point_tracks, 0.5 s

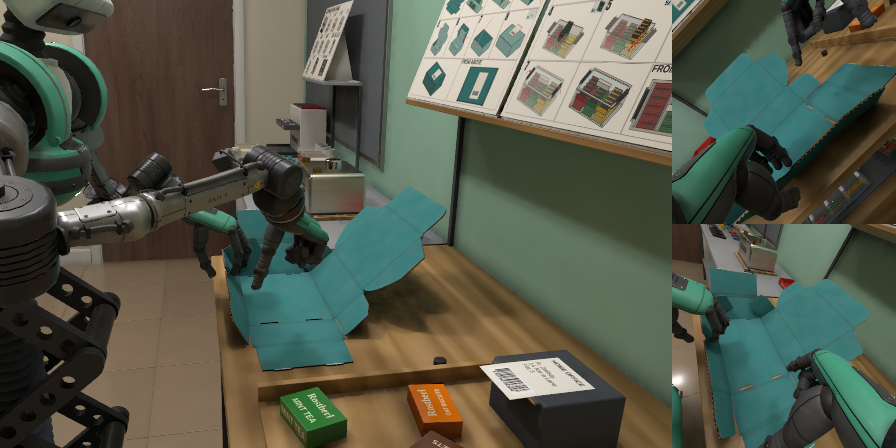R -87 76 919, -25 88 40, 55 -21 81, 71, tips 15 -12 123, 16 104 124, 6 43 74, -10 40 66, -21 39 59. L -212 86 1091, 11 94 31, -99 12 -2, 29, tips 15 -23 124, 21 -64 125, 4 -69 125, -13 -68 121, -28 -74 109. Base. Camera 459, 3 -96 -28
0: (297.4, 203.0, 0.871)
1: (262.1, 278.6, 0.882)
2: (297.6, 262.8, 0.956)
3: (0.015, -0.012, 0.123)
4: (0.016, 0.104, 0.124)
5: (0.006, 0.043, 0.074)
6: (-0.010, 0.040, 0.066)
7: (-0.021, 0.039, 0.059)
10: (212.4, 207.9, 1.053)
11: (210.6, 269.7, 1.090)
12: (236.3, 266.6, 1.091)
13: (0.015, -0.023, 0.124)
14: (0.021, -0.064, 0.125)
15: (0.004, -0.069, 0.125)
16: (-0.013, -0.068, 0.121)
17: (-0.028, -0.074, 0.109)
base: (0.000, 0.000, 0.000)

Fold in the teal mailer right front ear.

0: (297.6, 203.2, 0.871)
1: (262.3, 278.7, 0.882)
2: (297.7, 262.9, 0.956)
4: (0.015, 0.105, 0.124)
10: (223.6, 225.8, 1.069)
11: (225.3, 285.7, 1.105)
12: (242.9, 283.6, 1.106)
13: (0.015, -0.030, 0.124)
14: (0.021, -0.055, 0.125)
15: (0.004, -0.060, 0.125)
16: (-0.013, -0.060, 0.121)
17: (-0.028, -0.064, 0.109)
